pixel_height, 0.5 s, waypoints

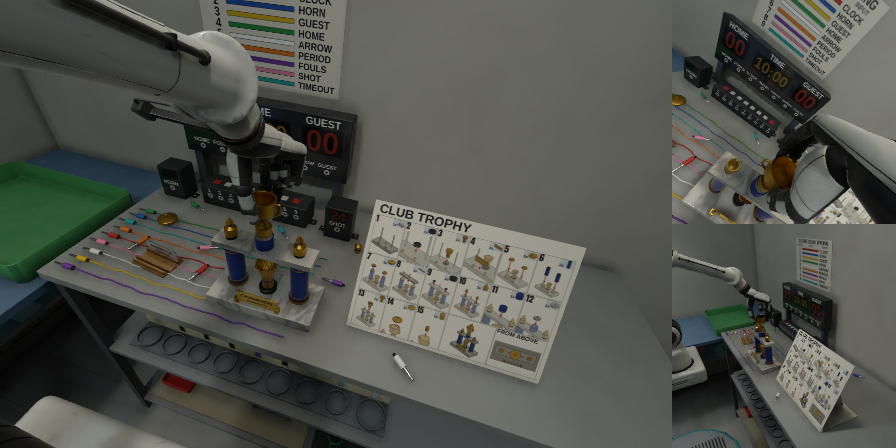R -115 352 494, 0 100 1, 26 -1 96, 49, tips 21 30 176, 34 101 178, 8 100 178, -14 61 79, -31 59 72. Base. Camera 634, 5 62 78, 100 -8 0

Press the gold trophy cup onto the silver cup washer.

R261210267500500500485t504538489i498479495m500482494r500500500l501500500
